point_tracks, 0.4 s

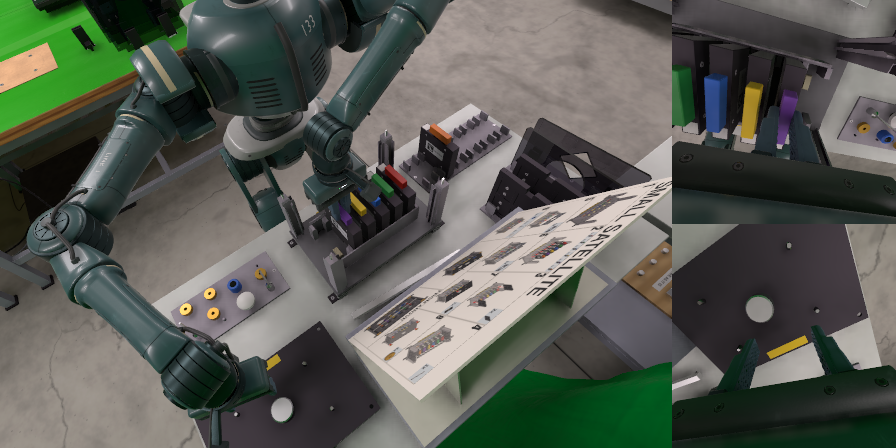R -143 289 610, 11 53 84, -93 34 -9, 62. L 10 -27 743, 11 52 85, -81 54 -23, 14. Base. Camera 763, -11 -53 -84
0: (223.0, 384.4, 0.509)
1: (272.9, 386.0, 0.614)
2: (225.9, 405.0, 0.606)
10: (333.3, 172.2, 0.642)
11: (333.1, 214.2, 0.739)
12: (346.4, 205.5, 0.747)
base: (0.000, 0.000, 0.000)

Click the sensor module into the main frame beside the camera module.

0: (223.2, 385.1, 0.509)
1: (273.1, 386.4, 0.614)
2: (226.1, 405.5, 0.606)
10: (332.9, 171.2, 0.639)
11: (335.6, 211.6, 0.738)
12: (343.6, 206.4, 0.743)
